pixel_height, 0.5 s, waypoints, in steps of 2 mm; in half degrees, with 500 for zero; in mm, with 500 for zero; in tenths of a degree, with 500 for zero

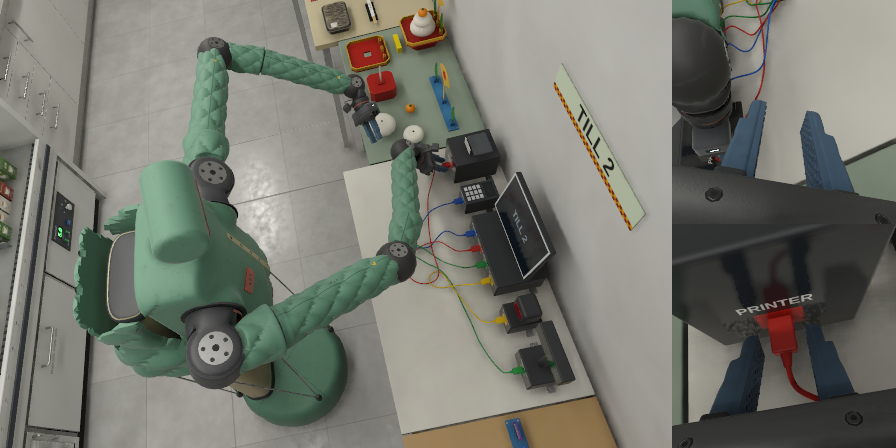R 174 1570 1030, 71 70 12, 18 -1 -98, 34. L -67 1461 1100, 34 47 -81, -59 78 21, 29. Base. Camera 2468, -13 88 45, 99 15 0

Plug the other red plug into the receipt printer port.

R431172476500501501526 L375137503500500500500 B500500500
